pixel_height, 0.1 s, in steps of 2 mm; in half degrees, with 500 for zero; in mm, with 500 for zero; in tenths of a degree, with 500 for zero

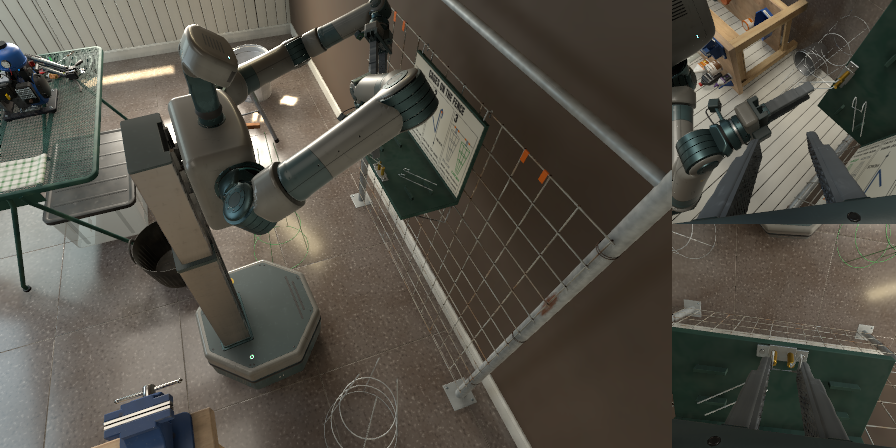R 135 890 993, 19 98 8, -32 -2 95, 32. L 146 723 1163, -3 46 -89, 51 77 39, 55. Base. Camera 1959, 1 80 61, 100 -1 0

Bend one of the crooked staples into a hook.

R367154527505499481490 L377077618 B500500500
